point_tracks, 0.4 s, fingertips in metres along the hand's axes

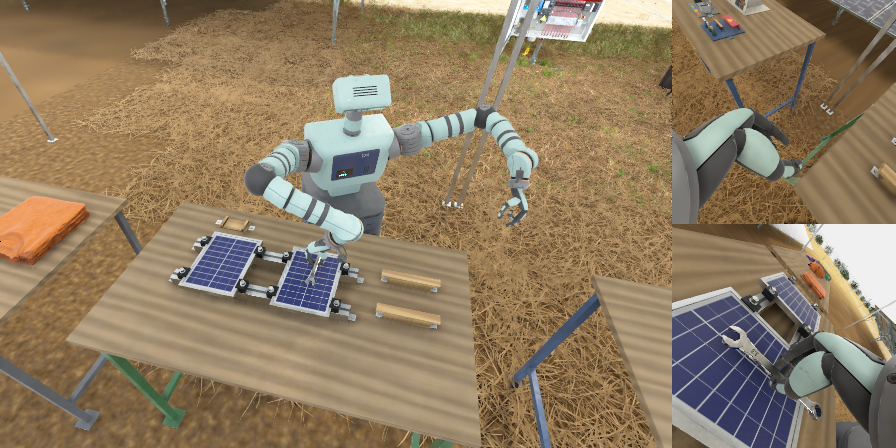R -65 131 1107, -3 73 68, -97 -19 16, 8, tips 13 29 104, 18 50 105, 4 50 104. L 577 -13 1149, -66 72 21, -74 -67 -1, 15, tips 13 -20 104, 13 -59 105, 5 -37 62. Base. Camera 966, 3 -72 -70
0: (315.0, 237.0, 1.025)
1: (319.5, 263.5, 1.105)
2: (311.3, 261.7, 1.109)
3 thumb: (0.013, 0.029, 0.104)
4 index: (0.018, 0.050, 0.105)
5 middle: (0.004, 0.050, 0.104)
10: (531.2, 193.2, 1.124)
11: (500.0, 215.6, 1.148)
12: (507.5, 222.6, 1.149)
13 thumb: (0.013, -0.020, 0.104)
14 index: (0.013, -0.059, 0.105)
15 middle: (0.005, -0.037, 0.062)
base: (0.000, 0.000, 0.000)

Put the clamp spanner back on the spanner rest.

0: (309.8, 232.2, 1.039)
1: (312.9, 258.7, 1.118)
2: (307.9, 256.2, 1.125)
3 thumb: (0.015, 0.047, 0.097)
4 index: (0.017, 0.037, 0.100)
5 middle: (0.004, 0.045, 0.102)
15 middle: (0.005, -0.037, 0.061)
